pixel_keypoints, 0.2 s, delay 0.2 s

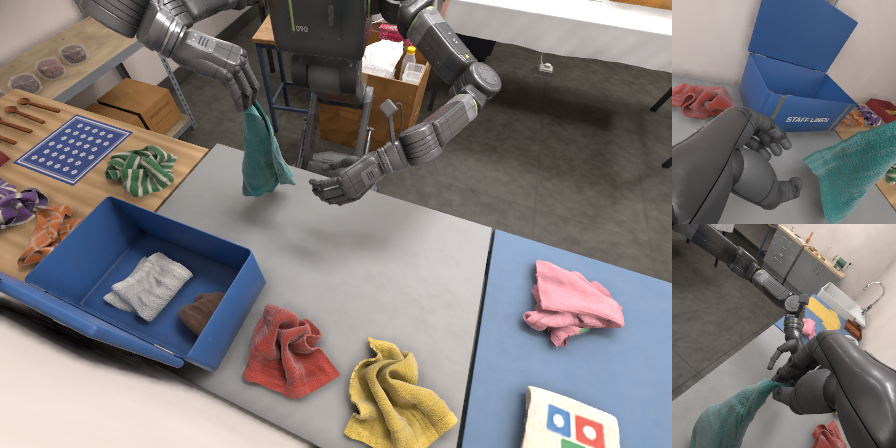R -174 -246 604, 20 45 87, 98 0 -22, 0, tips 13 41 125, 21 52 126, 4 52 126, -13 48 121, -28 49 110. L -33 -108 703, -78 -7 63, 45 -75 49, 35, tips 15 -22 124, 21 -72 125, 4 -72 125, -12 -72 122, -28 -74 109. Base. Camera 1514, 0 -54 -84

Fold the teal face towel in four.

R377218500405308502414306504t504519493i499486494m501494497r500500500l500500500 L524430493488417500473445497t500500500i500500500m500500500r500500499l500500500 B500500500
